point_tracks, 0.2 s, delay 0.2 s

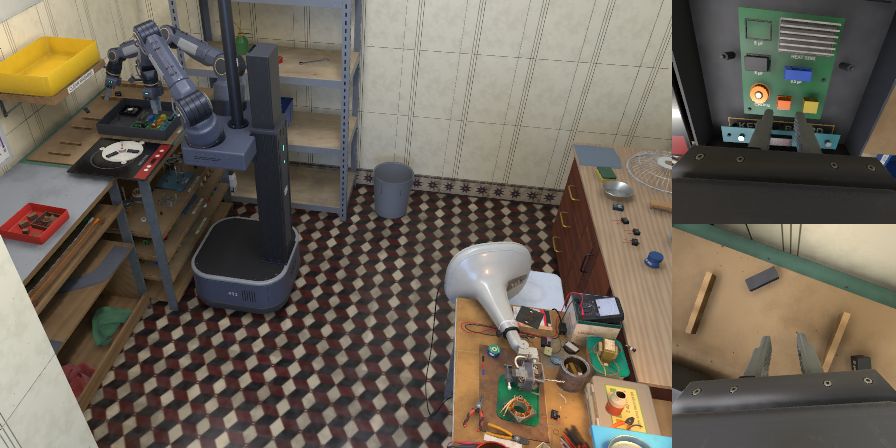R -1125 -625 2810, -41 78 47, -26 -60 76, 32. L -822 -525 2633, 1 79 62, 18 -61 77, 27. Base. Camera 1316, 1 -79 -62
0: (111.3, 73.6, 2.754)
1: (105.5, 98.0, 2.790)
2: (105.9, 93.5, 2.830)
10: (150.7, 84.2, 2.559)
11: (158.2, 106.4, 2.651)
12: (154.0, 111.0, 2.615)
base: (0.000, 0.000, 0.000)

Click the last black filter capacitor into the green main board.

0: (111.2, 73.7, 2.752)
1: (105.4, 98.0, 2.789)
2: (105.8, 93.5, 2.828)
10: (150.5, 84.4, 2.558)
11: (158.1, 106.5, 2.650)
12: (153.8, 111.1, 2.614)
base: (-0.001, -0.056, 0.000)
